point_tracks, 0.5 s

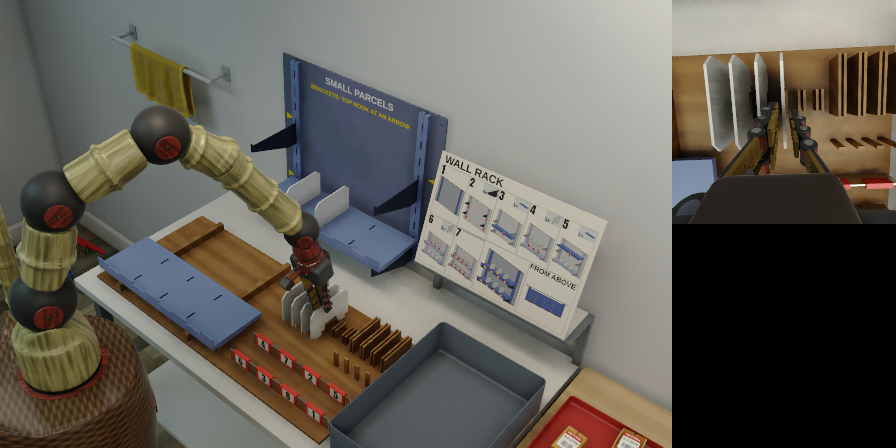R -32 196 1923, 16 66 73, 74 41 -53, 14. Camera 1425, 1 -80 -60
0: (313.2, 272.6, 1.835)
1: (317.0, 299.2, 1.932)
2: (327.1, 305.6, 1.914)

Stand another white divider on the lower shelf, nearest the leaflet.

0: (313.0, 274.4, 1.837)
1: (318.9, 302.1, 1.930)
2: (324.9, 305.8, 1.920)
